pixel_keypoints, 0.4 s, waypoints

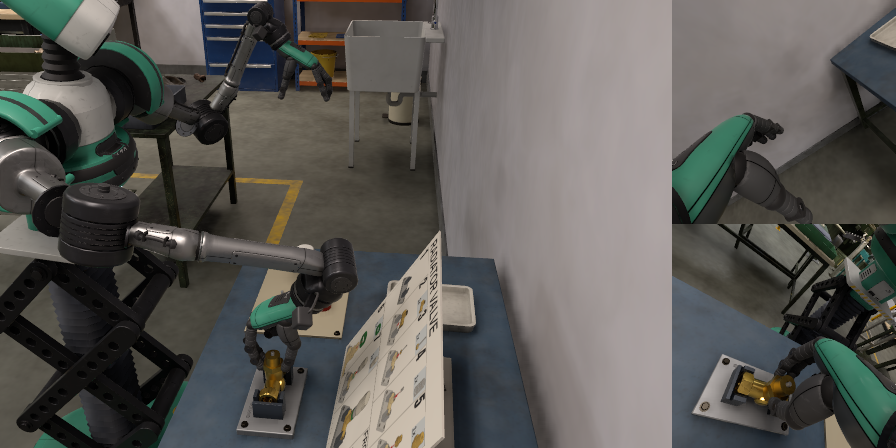R -101 223 943, 0 88 47, -95 -15 27, 24, tips 16 27 124, 24 66 126, 6 66 125, -10 43 56, -22 42 51. L -82 -329 1494, 0 88 48, -99 -5 10, 96, tips 15 12 123, 21 -106 124, 4 -106 125, -13 -107 122, -28 -104 102. Base. Camera 726, 0 -88 -48

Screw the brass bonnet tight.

R433615499441713495433696506t502523492i498486496m500489496r500500500l500500500 L466236500 B500500500
